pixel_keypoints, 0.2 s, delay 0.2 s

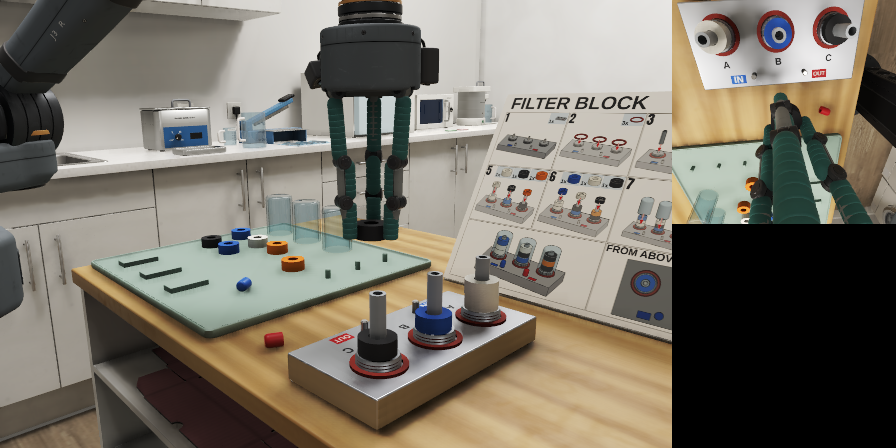R 38 0 601, 2 97 22, -15 22 -96, 33. Base. Camera 267, -2 -98 -22

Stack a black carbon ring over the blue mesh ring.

R594328390592508396593526395
